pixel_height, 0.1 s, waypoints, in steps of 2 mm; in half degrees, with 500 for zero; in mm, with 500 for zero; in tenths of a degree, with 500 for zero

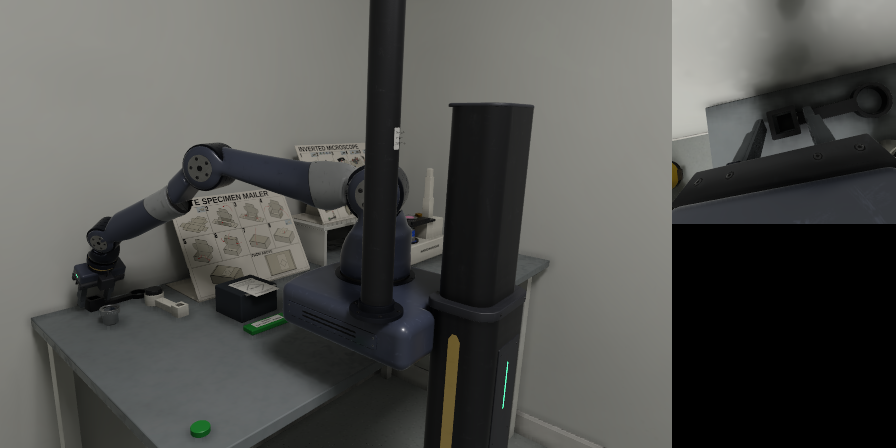R -629 477 1153, -38 87 32, 64 0 77, 55. Base. Camera 1265, 0 22 97, 100 -2 0

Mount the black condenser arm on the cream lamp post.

R093297394500499500461 B500500500
